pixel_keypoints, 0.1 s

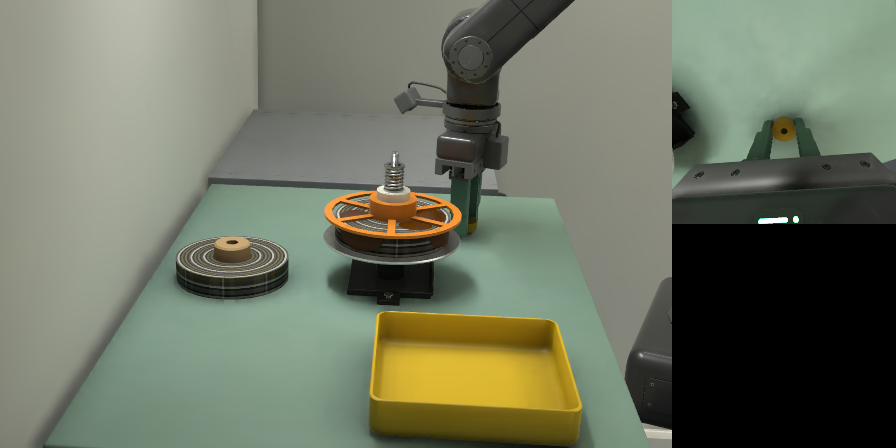R 160 -3 1253, -2 94 34, 44 -30 85, 29. Camera 441, 2 -94 -34

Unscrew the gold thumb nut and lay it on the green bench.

R633359501621506503632491499
